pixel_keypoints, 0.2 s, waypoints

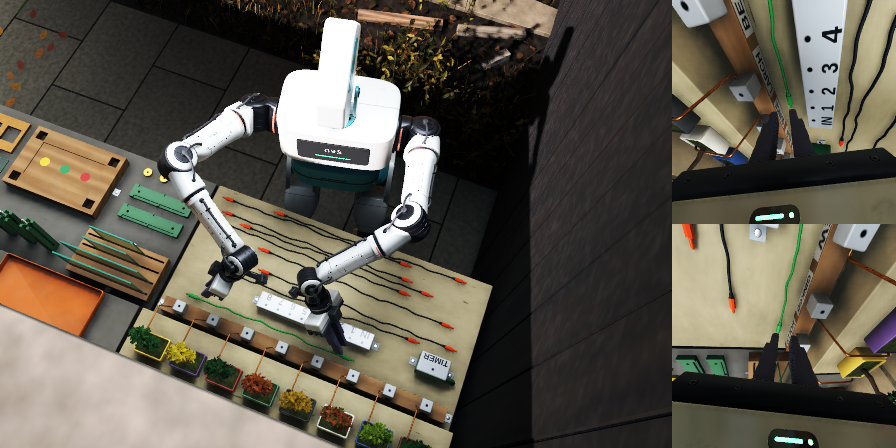R -365 188 1744, -50 37 78, -29 78 -56, 19. L 12 344 1719, 31 76 58, 43 -65 63, 19. Base. Camera 1793, 2 -39 -92

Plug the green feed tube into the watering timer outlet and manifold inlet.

R382591527369595526363611527 L479653509502675512497693515 B500500500
